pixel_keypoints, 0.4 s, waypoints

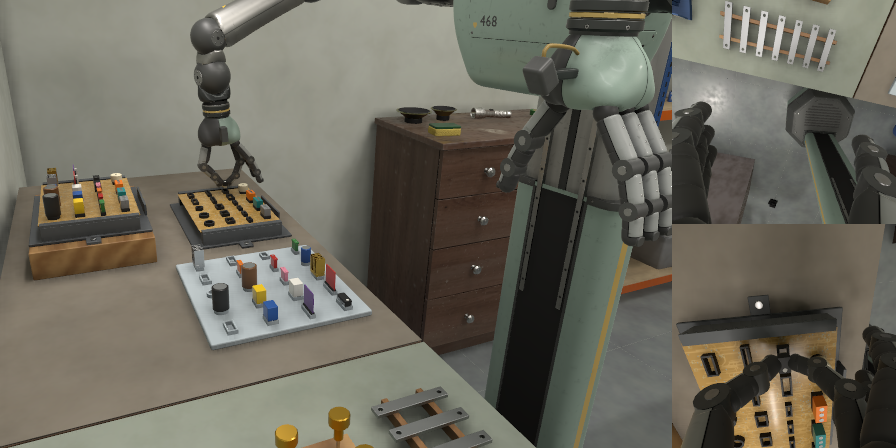R -258 -103 1271, 3 92 39, 91 -19 37, 5, tips 0 -12 143, 23 79 145, 0 11 145, -23 78 145. L 222 -25 520, -3 93 36, -55 -32 77, 126, tips 0 76 145, 23 -74 147, 0 -74 147, -23 -74 147. Base. Camera 433, 3 -93 -37

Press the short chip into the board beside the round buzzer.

R382360501385437502392436500t500527483i500500500m500459470r500500499 L758263500 B500500500
